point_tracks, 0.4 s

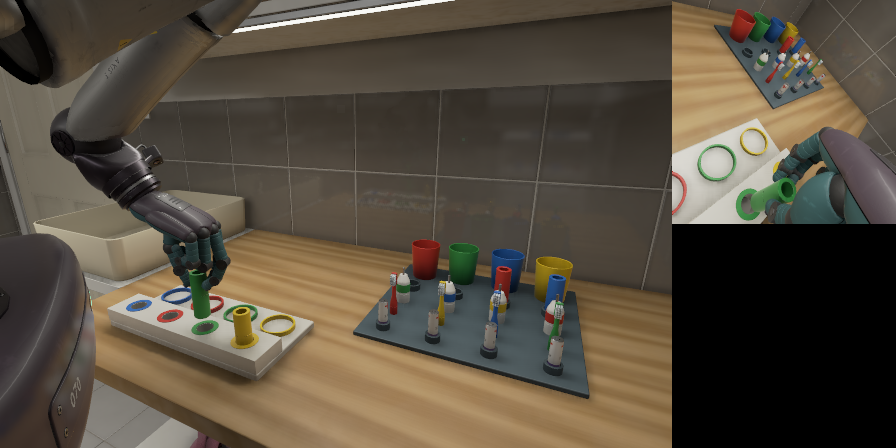R -200 79 558, 3 96 29, 100 -1 -6, 17, tips 16 30 124, 21 61 126, 5 61 125, -10 40 66, -21 39 59. Base. Camera 351, -3 -96 -29
0: (186.8, 197.2, 0.523)
1: (186.3, 277.3, 0.559)
2: (210.7, 277.2, 0.557)
3: (0.016, 0.030, 0.124)
4: (0.021, 0.061, 0.126)
5: (0.005, 0.061, 0.125)
6: (-0.010, 0.040, 0.066)
7: (-0.021, 0.039, 0.059)
base: (0.000, 0.000, 0.000)

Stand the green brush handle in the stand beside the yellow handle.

0: (186.6, 202.0, 0.524)
1: (191.4, 281.4, 0.561)
2: (206.1, 281.3, 0.560)
3: (0.016, 0.036, 0.123)
4: (0.020, 0.058, 0.125)
5: (0.005, 0.059, 0.124)
6: (-0.010, 0.040, 0.067)
7: (-0.021, 0.039, 0.060)
